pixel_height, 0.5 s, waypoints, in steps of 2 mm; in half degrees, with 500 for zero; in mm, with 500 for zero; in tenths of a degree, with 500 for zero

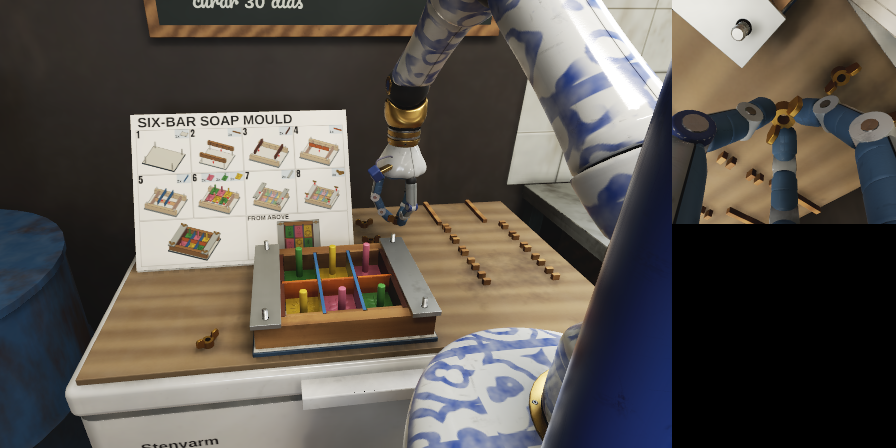R 125 389 787, 0 100 0, -38 0 93, 13, tips 0 -15 147, 13 8 147, -11 7 146. Base. Camera 1336, 0 46 89, 100 -1 0

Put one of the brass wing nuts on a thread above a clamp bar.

R366212482499393500487t500507497i494494497m505495497 B500500500
